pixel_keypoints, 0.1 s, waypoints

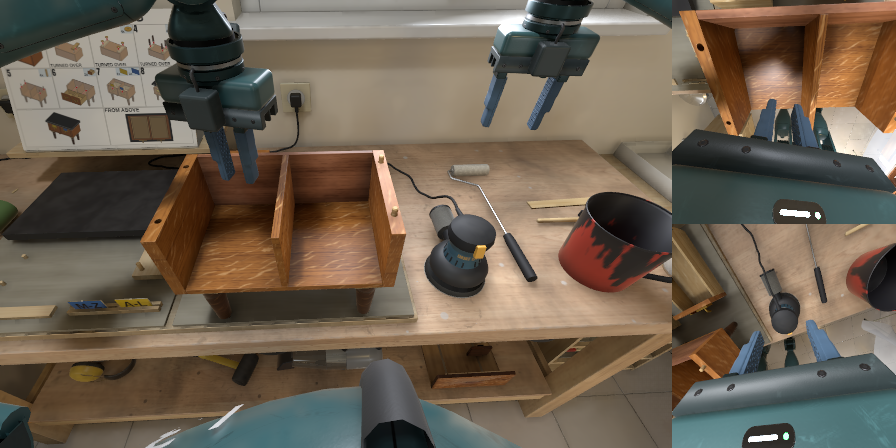R 270 -163 483, 0 71 71, 99 9 -9, 60. L -125 -69 403, 0 72 70, 98 15 -16, 23. Base. Head 8 45. Camera 540, 0 -71 -71

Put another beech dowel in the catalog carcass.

R711209499646339500700344500 L330273527379419521351413521 B500500500 E501500
